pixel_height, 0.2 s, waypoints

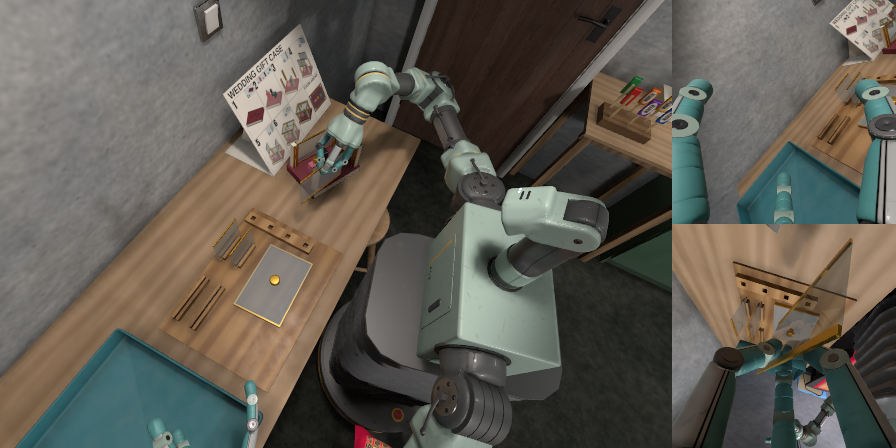R 59 695 559, -38 83 -40, 72 -1 -69, 0, tips 0 -10 147, 6 3 145, -6 3 146. L -130 606 -3, -49 7 87, 87 10 48, 142, tips 0 82 147, 71 -41 147, -71 -41 147. Camera 928, 11 86 49, 99 -13 0

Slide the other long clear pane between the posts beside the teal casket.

R334151241501505499506t499519489i490487491m513485488 L197417322500500500500
